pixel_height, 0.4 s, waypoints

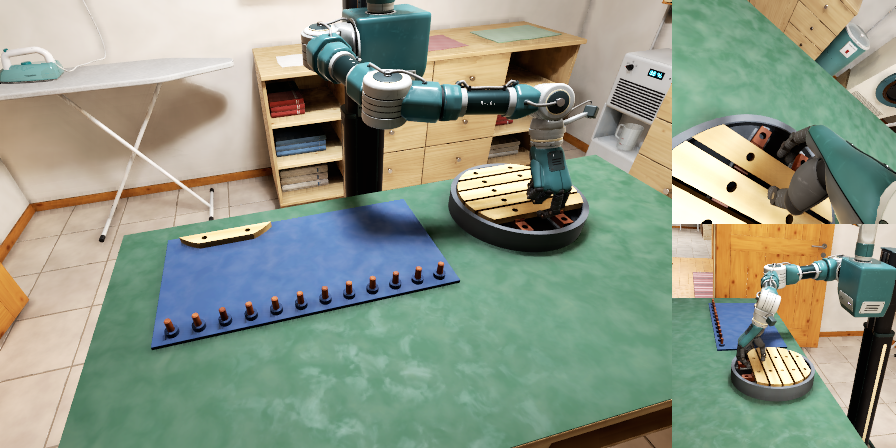R 435 508 720, -6 95 30, 22 31 -93, 41, tips 15 18 125, 24 74 126, 6 74 125, -10 42 57, -22 42 51. Base. Camera 586, -2 61 79, 100 4 0

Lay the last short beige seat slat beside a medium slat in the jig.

R515193108500500500515t500493500i500509500m500508500r500499508l501498506 B499500500
